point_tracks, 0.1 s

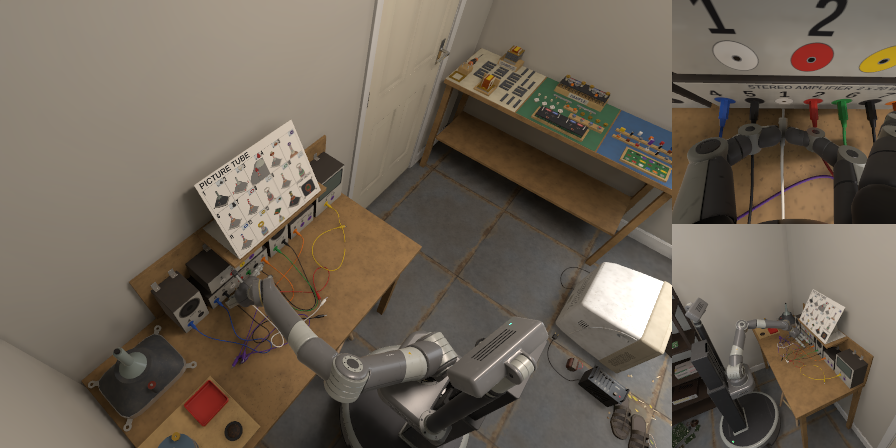R -372 266 1528, -50 15 86, 66 -57 48, 4, tips 0 -16 158, 30 126 156, 0 11 161, -30 127 155. Camera 1460, 7 -59 -81
0: (248.8, 291.3, 1.426)
1: (237.0, 293.3, 1.523)
2: (241.7, 289.3, 1.534)
3: (0.000, -0.016, 0.158)
4: (0.030, 0.126, 0.156)
5: (0.000, 0.011, 0.161)
6: (-0.030, 0.127, 0.155)

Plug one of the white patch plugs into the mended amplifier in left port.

0: (248.0, 290.1, 1.428)
1: (236.5, 291.8, 1.526)
2: (240.5, 288.5, 1.536)
3: (0.000, 0.007, 0.142)
5: (0.000, -0.023, 0.132)
6: (-0.030, 0.127, 0.154)
